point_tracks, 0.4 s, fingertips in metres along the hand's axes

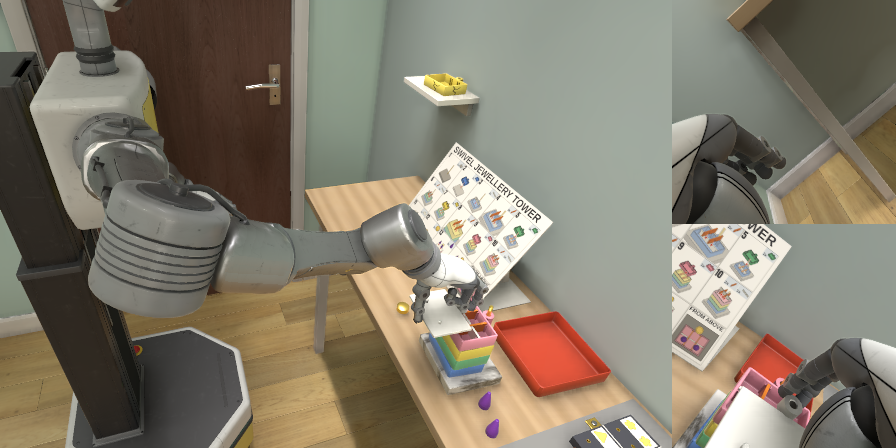R 192 150 793, 3 80 60, 96 -18 20, 87, tips 11 2 134, 26 105 137, 7 105 136, -12 47 60. L -403 -3 1479, 5 76 65, -96 22 -18, 104, tips 9 10 133, 25 -112 135, 7 -113 135, -11 -113 131. Base. Camera 1550, 6 -81 -58
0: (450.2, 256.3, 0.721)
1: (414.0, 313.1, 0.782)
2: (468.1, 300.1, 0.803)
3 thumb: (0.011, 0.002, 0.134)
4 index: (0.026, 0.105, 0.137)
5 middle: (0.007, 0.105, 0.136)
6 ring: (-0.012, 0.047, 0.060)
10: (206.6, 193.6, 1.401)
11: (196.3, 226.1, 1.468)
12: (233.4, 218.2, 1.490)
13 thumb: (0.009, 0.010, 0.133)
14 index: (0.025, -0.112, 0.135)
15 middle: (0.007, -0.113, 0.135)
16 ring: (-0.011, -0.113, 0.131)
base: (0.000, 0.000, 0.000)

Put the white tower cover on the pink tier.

0: (476.9, 252.5, 0.735)
1: (442.9, 307.5, 0.798)
2: (487.9, 296.8, 0.816)
3 thumb: (0.009, 0.015, 0.134)
4 index: (0.025, 0.104, 0.137)
5 middle: (0.008, 0.096, 0.136)
10: (206.6, 193.6, 1.401)
11: (196.3, 226.1, 1.467)
12: (233.5, 218.2, 1.490)
